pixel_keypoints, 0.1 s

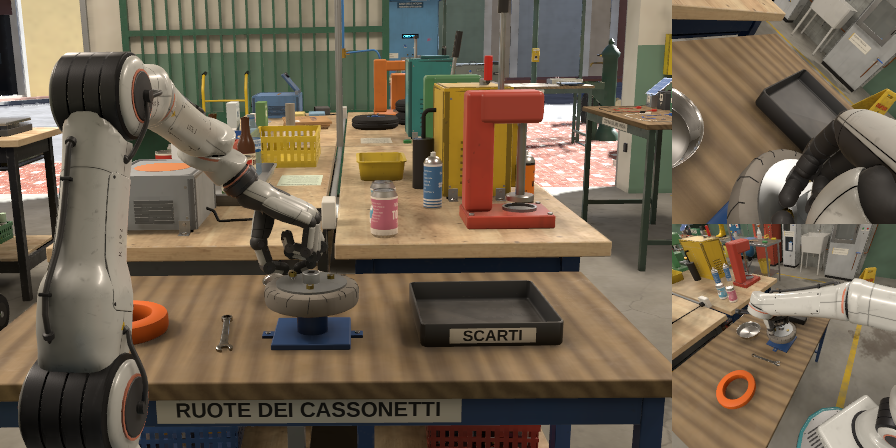R -81 94 1443, 6 97 23, 97 -11 22, 0, tips 24 53 154, 26 82 157, 9 62 98, -14 57 87, -30 56 79. Base. Camera 523, -2 -97 -22

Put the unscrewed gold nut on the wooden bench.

R451480499450577498459574501t501502499i501495498m500500496r500501496l500501497 B500500500
